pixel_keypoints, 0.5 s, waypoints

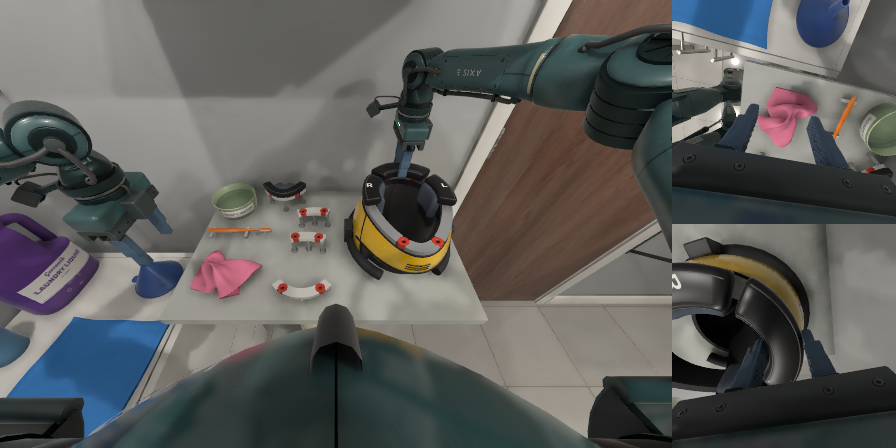R 164 -147 571, 0 68 73, 1 -73 68, 43. L -339 35 418, 0 68 73, 0 -73 68, 60. Base. Head 0 47. Camera 479, 0 -68 -73

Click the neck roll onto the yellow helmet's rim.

R574341500565425493561401507 L270451501 B500500500 E500500
